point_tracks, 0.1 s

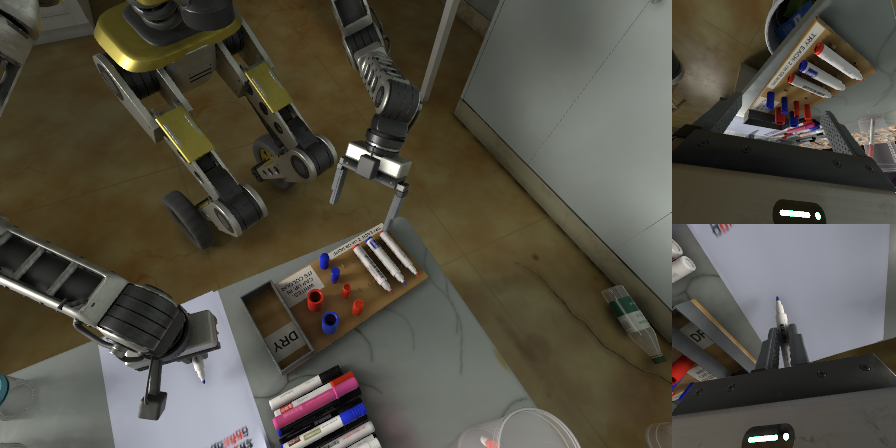R -230 211 578, -5 51 86, -96 22 -19, 14. L 48 -26 687, -26 86 43, 81 44 -38, 110. Base. Camera 670, 4 -53 -85
0: (167.6, 335.3, 0.475)
1: (204.4, 349.8, 0.582)
2: (182.7, 355.9, 0.575)
10: (379.5, 150.6, 0.635)
11: (389.1, 224.5, 0.663)
12: (332.4, 195.8, 0.712)
base: (0.000, 0.000, 0.000)

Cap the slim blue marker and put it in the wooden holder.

0: (167.7, 335.3, 0.475)
1: (200.1, 351.0, 0.580)
2: (187.3, 354.7, 0.577)
10: (371.1, 153.9, 0.618)
11: (376.2, 232.1, 0.625)
12: (336.6, 200.0, 0.716)
